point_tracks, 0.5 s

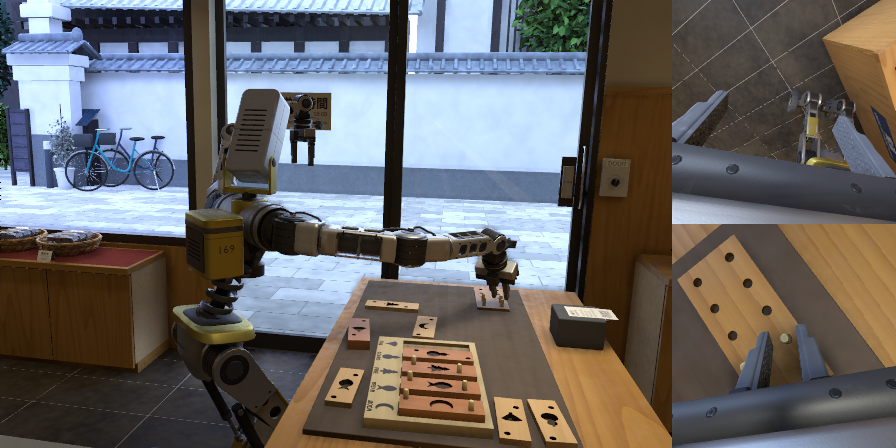R 481 205 1728, 28 76 59, 83 12 -55, 26. L -124 -230 2171, -2 98 19, 55 17 -82, 110. Base. Camera 1403, 2 -98 -19
0: (494.6, 263.6, 1.657)
1: (491.9, 291.7, 1.740)
2: (507.2, 294.6, 1.715)
10: (301.5, 127.3, 2.148)
11: (310.5, 161.8, 2.118)
12: (292.6, 159.0, 2.224)
base: (0.000, 0.000, 0.000)

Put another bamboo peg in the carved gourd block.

0: (494.6, 265.3, 1.658)
1: (496.2, 294.1, 1.734)
2: (502.9, 295.4, 1.723)
10: (301.5, 127.3, 2.149)
11: (310.5, 161.8, 2.118)
12: (292.6, 159.0, 2.224)
